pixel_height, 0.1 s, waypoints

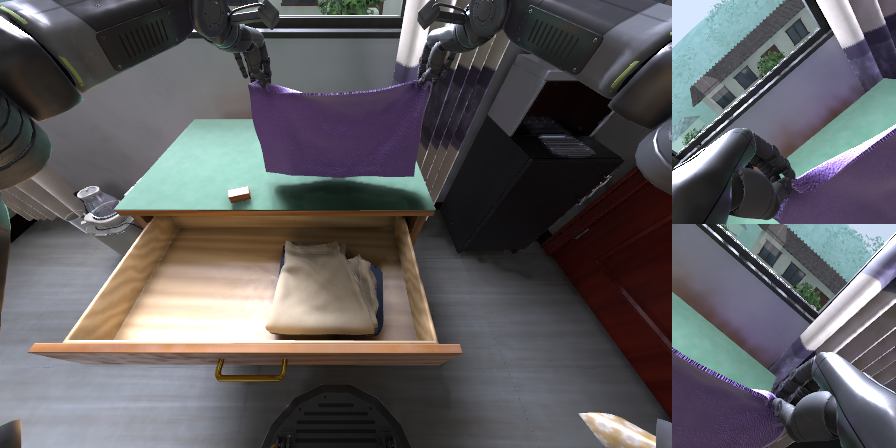R 214 190 611, -3 96 29, -9 -29 95, 0, tips 21 51 120, 21 63 127, 4 48 122, -12 49 122, -27 52 109. L -174 189 611, 3 95 30, -10 30 -95, 0, tips 14 -51 120, 22 -60 126, 3 -56 125, -13 -51 121, -28 -53 109. Base. Head 0 39. Camera 632, 0 76 65, 100 0 0

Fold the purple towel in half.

R423084430500499500500t500529480i498468486m501497498r500500500l500500500 L267083431500501500500t507471480i497526487m502512494r500499500l500499500 B500499500 E503499
